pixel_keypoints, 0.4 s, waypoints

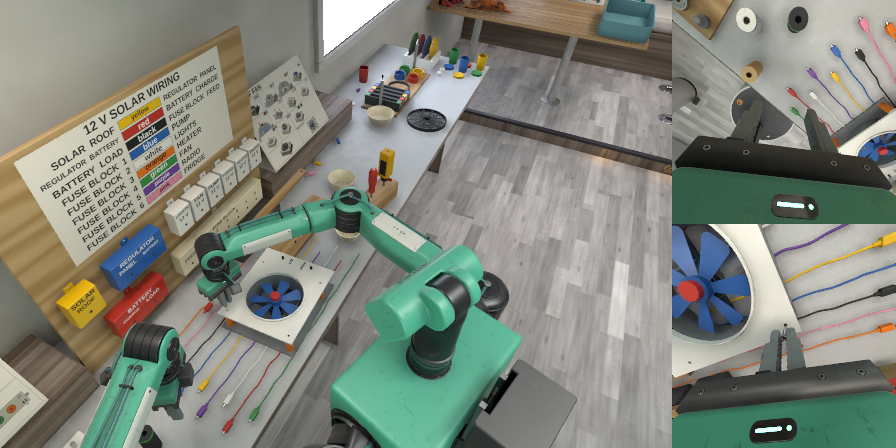R -308 212 1256, -1 70 71, -61 56 -56, 8. L -321 359 924, -1 72 70, -11 -69 71, 56. Base. Camera 1160, 1 -71 -70

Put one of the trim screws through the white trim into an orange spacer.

R381584512392616513388624517 L329716500 B500500500
